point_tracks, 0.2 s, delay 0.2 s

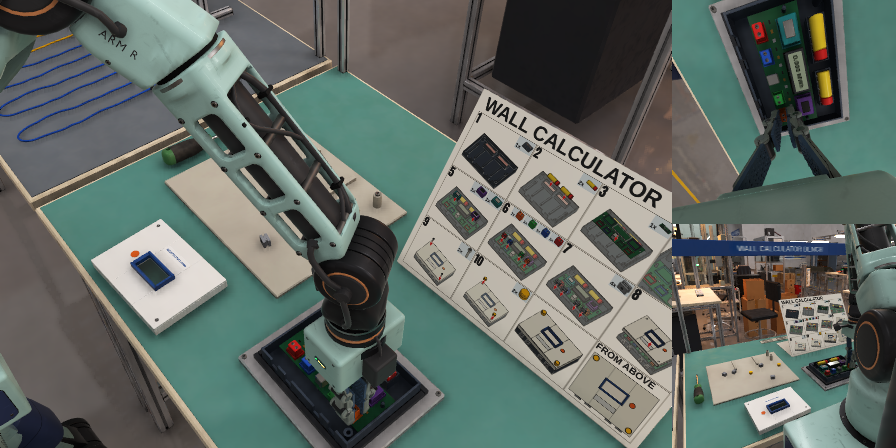R 21 226 800, 1 68 73, 76 -48 44, 11. Base. Camera 790, 0 -68 -73
0: (353.0, 352.2, 0.713)
1: (342.4, 410.4, 0.794)
2: (360.8, 395.8, 0.807)
base: (0.000, 0.000, 0.000)

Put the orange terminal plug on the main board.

0: (353.2, 352.5, 0.713)
1: (338.1, 414.1, 0.791)
2: (364.9, 392.7, 0.811)
